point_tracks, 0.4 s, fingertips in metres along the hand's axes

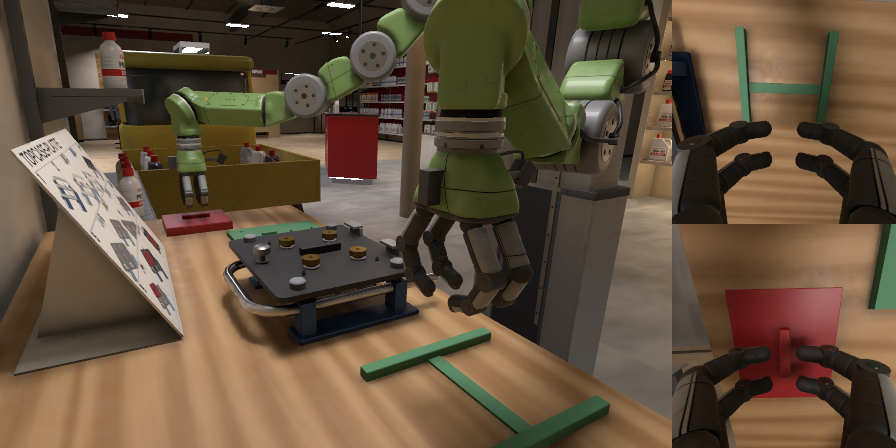R -369 -44 1101, 0 96 28, 44 25 -86, 24, tips 18 -20 130, 18 20 130, -18 20 131, -18 -20 130. L 119 76 421, 0 96 27, 47 24 -85, 24, tips 18 20 131, 18 -20 131, -18 -20 131, -18 20 130. Base. Camera 302, 0 -96 -28
0: (189.5, 160.1, 1.068)
1: (192.6, 204.5, 1.120)
2: (195.2, 208.0, 1.082)
3 thumb: (0.018, -0.020, 0.130)
4 index: (0.018, 0.020, 0.130)
5 middle: (-0.018, 0.020, 0.131)
6 ring: (-0.018, -0.020, 0.130)
10: (463.8, 180.6, 0.389)
11: (470.3, 308.6, 0.402)
12: (438.9, 291.0, 0.440)
13 thumb: (0.018, 0.020, 0.131)
14 index: (0.018, -0.020, 0.131)
15 middle: (-0.018, -0.020, 0.131)
16 ring: (-0.018, 0.020, 0.130)
base: (0.000, 0.000, 0.000)

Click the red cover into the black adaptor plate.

0: (191.1, 167.5, 1.072)
1: (194.0, 211.3, 1.124)
2: (196.7, 215.2, 1.086)
10: (466.8, 180.4, 0.388)
11: (473.0, 308.7, 0.402)
12: (441.3, 291.0, 0.439)
13 thumb: (0.018, 0.021, 0.130)
15 middle: (-0.018, -0.021, 0.130)
16 ring: (-0.018, 0.021, 0.130)
